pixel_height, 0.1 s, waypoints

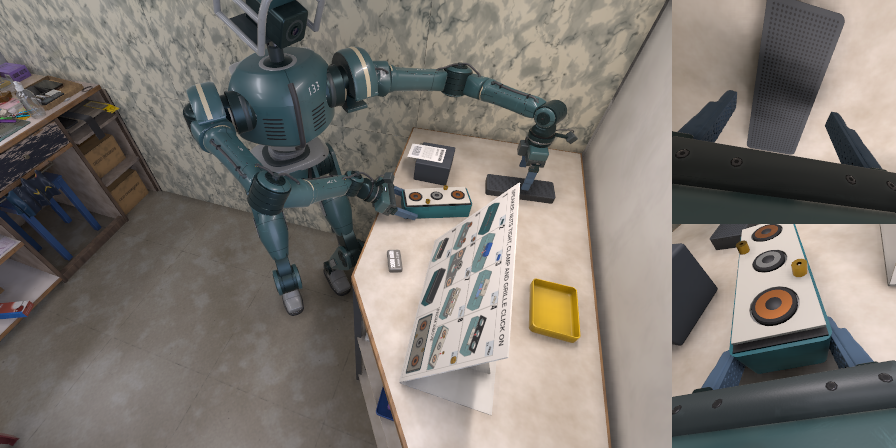R 187 813 801, 87 49 0, 0 0 -100, 80. L 542 763 867, 0 100 0, -26 0 -96, 100. Base. Camera 830, -4 74 67, 100 6 0

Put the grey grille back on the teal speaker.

R410205018500500499490 L521181038500499500500 B500500500
